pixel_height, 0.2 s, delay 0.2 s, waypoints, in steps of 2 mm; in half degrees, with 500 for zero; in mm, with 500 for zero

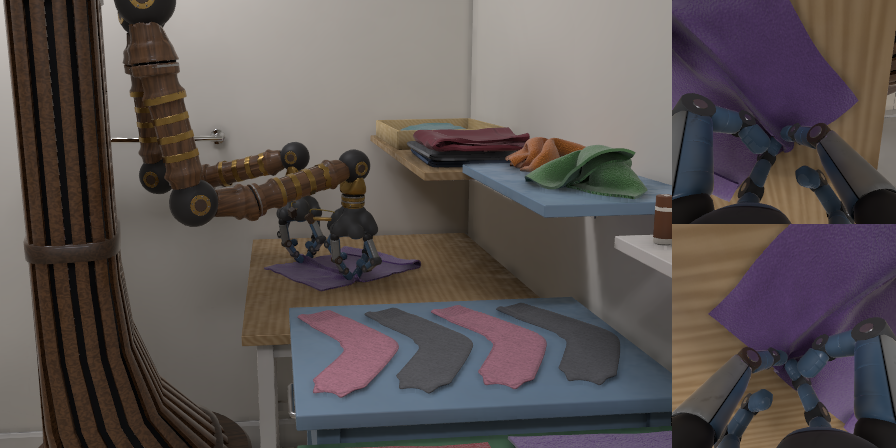R 32 521 1887, -3 100 6, 77 -2 64, 3, tips 0 -7 177, 34 0 132, 0 16 180, -34 0 133. L -102 520 2064, 5 100 -5, -78 1 -63, 4, tips 0 7 177, 35 0 132, 0 -17 181, -34 0 132. Camera 1282, 0 20 98, 100 1 0

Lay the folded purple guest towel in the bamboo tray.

R350272381501501500497t500503498i500500500m500489496r500500500 L301256381500500501497t500497498i499500501m500510495r500500500
